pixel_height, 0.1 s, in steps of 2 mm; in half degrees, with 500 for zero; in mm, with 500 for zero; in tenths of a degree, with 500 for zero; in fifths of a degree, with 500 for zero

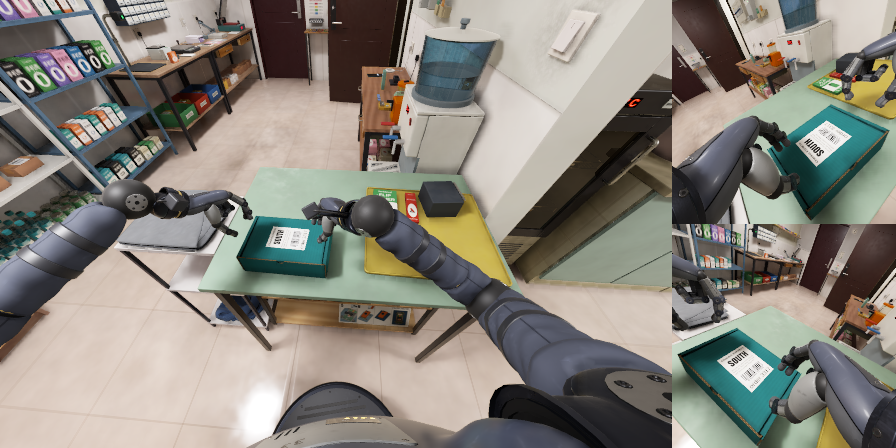R -44 440 376, -38 92 5, -18 -12 98, 41, tips 15 19 124, 23 75 126, 6 75 125, -10 40 66, -21 39 60. L -251 436 394, 38 93 -2, -37 13 -92, 42, tips 15 -18 124, 24 -75 126, 6 -75 125, -10 -40 66, -21 -39 60. Base. Head -8 48. Camera 1397, 0 74 67, 100 0 0

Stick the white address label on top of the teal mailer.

R332231486500500500501t500500500i500500500m500500500r500500500l500500500 L220223488500500500499t500500500i500500500m500500500r500500500l500500500 B500500500 E500500
